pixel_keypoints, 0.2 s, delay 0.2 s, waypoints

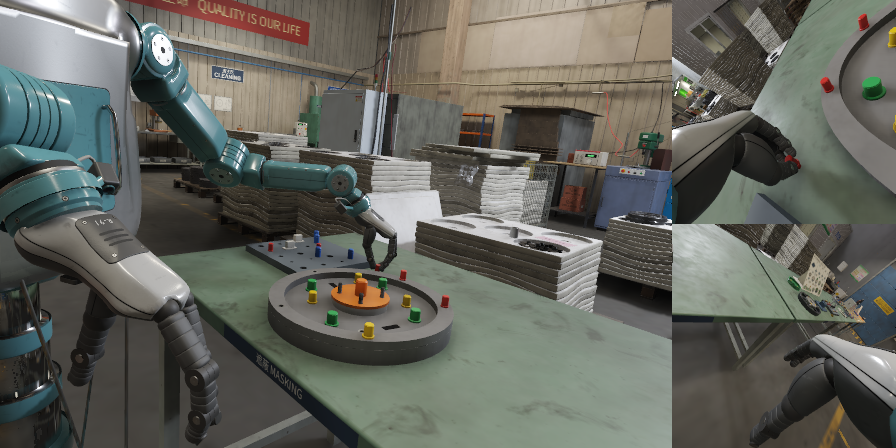R -148 126 323, -9 97 21, 94 15 -31, 96, tips 15 -12 123, 21 106 124, 4 106 125. L 101 98 1043, -9 97 22, -100 -9 -2, 4, tips 15 -38 124, 24 -58 126, 6 -55 125. Base. Camera 342, 9 -97 -21

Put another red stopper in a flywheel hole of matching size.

R303519500 L547462481538536482545536482t501486495i498508497m499506497 B500500500
